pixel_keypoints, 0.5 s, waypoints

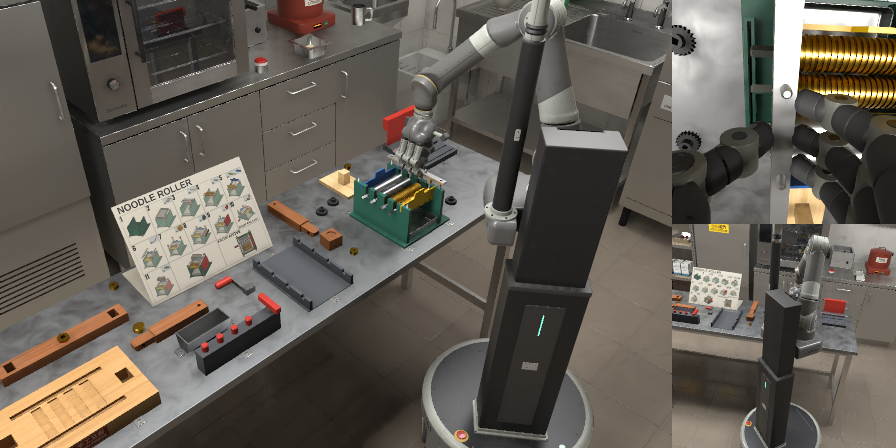R 262 -190 2101, -6 84 55, -72 34 -60, 12, tips 0 -19 175, 30 16 178, 0 16 178, -30 16 178. Base. Camera 2115, 1 -81 -59

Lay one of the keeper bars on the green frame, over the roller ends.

R583367504581415502576418505t500522490i500487495m500487495r500487495 B500500500
